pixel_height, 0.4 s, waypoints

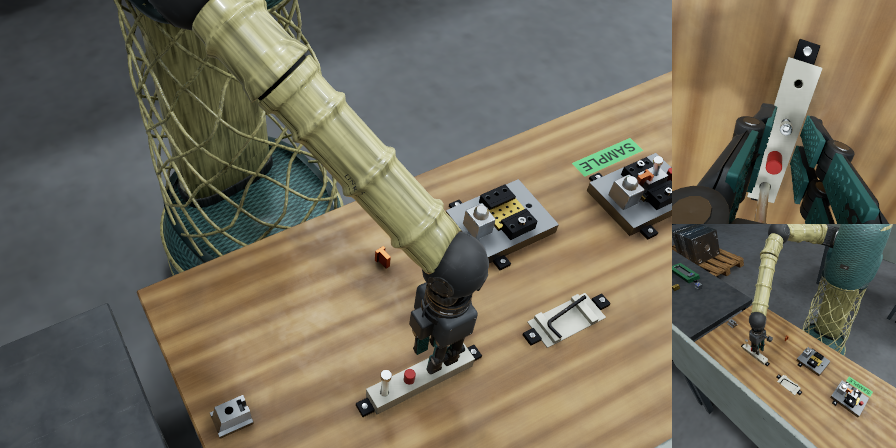R 153 1043 558, 0 100 0, 47 0 -88, 26. Base. Camera 1123, 0 79 61, 100 0 0

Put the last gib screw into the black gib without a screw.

R433360051500500499500
